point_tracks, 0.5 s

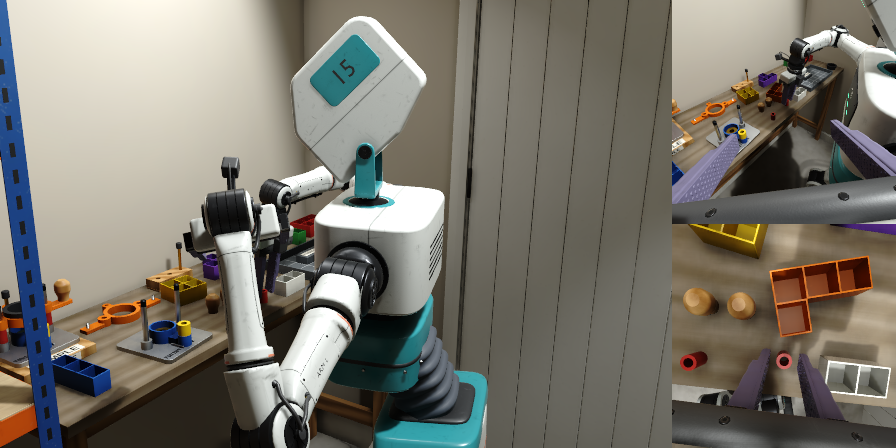R -181 165 1716, -15 91 38, 56 -24 80, 39. L -162 35 1182, -7 19 98, 97 -20 11, 128. Base. Camera 1515, 0 -96 -28
0: (267.9, 245.8, 1.671)
1: (254.9, 292.9, 1.692)
2: (270.0, 285.5, 1.739)
10: (235.9, 230.8, 1.065)
11: (283.2, 234.7, 1.190)
12: (198.4, 252.1, 1.174)
base: (0.000, 0.000, 0.000)

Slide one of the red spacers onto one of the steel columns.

0: (267.7, 248.0, 1.673)
1: (259.7, 292.5, 1.709)
2: (264.8, 290.0, 1.725)
10: (235.9, 230.6, 1.065)
11: (283.2, 234.6, 1.190)
12: (198.4, 252.0, 1.175)
